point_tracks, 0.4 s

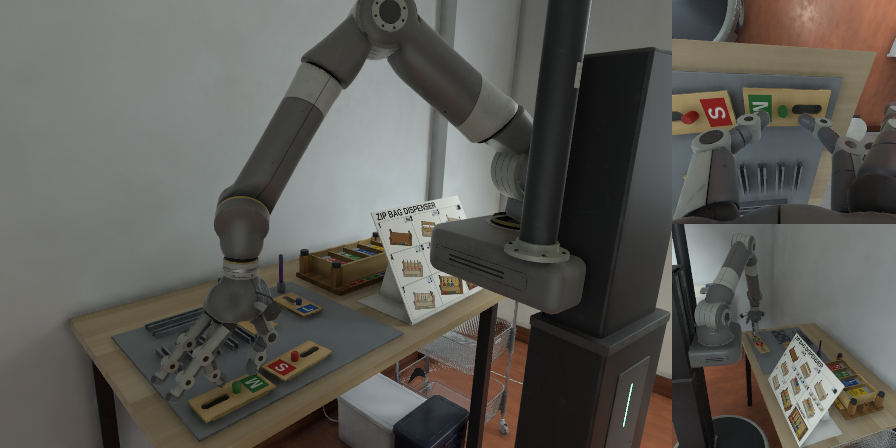R -176 258 751, -8 98 17, -72 6 -69, 38, tips 0 -32 176, 30 125 156, 0 30 178, -30 124 157. Base. Camera 493, 2 -97 -24
0: (238.4, 303.8, 0.730)
1: (249.9, 363.0, 0.771)
2: (221.0, 372.9, 0.731)
3: (0.000, -0.032, 0.176)
4: (0.030, 0.125, 0.156)
5: (0.000, 0.030, 0.178)
6: (-0.030, 0.124, 0.157)
base: (0.000, 0.000, 0.000)

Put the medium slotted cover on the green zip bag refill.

0: (238.3, 315.1, 0.735)
1: (244.2, 375.2, 0.768)
2: (226.8, 381.5, 0.744)
3: (0.000, -0.020, 0.174)
4: (0.030, 0.123, 0.159)
5: (0.000, 0.015, 0.174)
6: (-0.030, 0.123, 0.159)
